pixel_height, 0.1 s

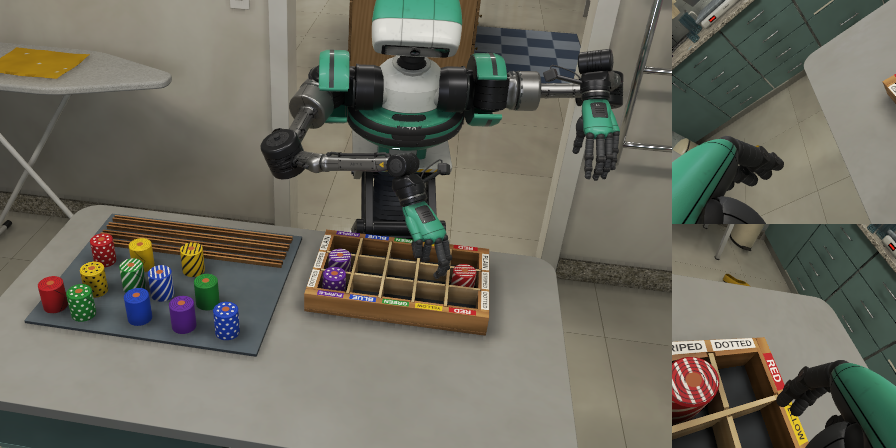R 225 938 1276, -1 100 -1, 51 0 -86, 70, tips 15 4 124, 24 89 125, 6 90 126, -10 39 64, -22 40 58. L 576 764 1429, 0 100 0, 0 0 100, 96, tips 15 12 123, 21 -106 124, 4 -106 125, -13 -107 122, -28 -104 102. Base. Camera 1057, 1 55 83, 100 -2 0

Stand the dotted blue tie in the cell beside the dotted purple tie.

R404264118500512500499t500500500i500500500m500501500r500501501l500500501 L583160293 B500500500
